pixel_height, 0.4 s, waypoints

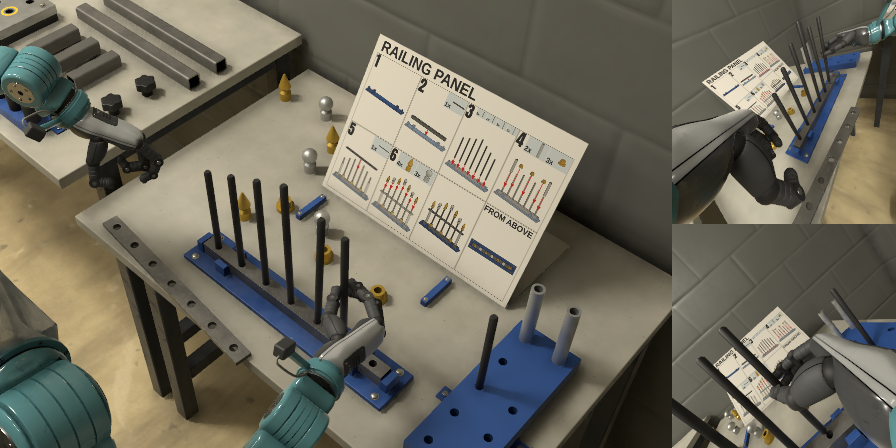R 11 954 772, -19 9 98, 98 0 19, 6, tips 15 35 124, 24 56 125, 6 56 125. L -333 946 982, 6 97 -25, -98 0 -21, 23, tips 17 -20 107, 16 -74 108, 6 -43 74. Base. Camera 1117, 0 73 69, 100 0 0

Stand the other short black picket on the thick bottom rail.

R345295155497500499494t502521492i497489496m499489494 L127185171500500500499t500501500i500500501m500500500 B500500500
